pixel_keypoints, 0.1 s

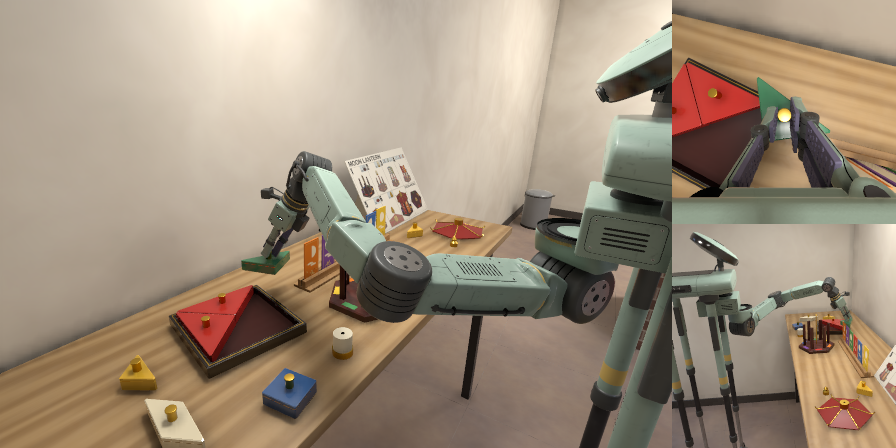R -167 62 955, -47 74 49, 40 -31 86, 15. Base. Camera 517, 0 -94 -34

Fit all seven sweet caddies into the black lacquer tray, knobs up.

R457486471432548460435542456 B500500500
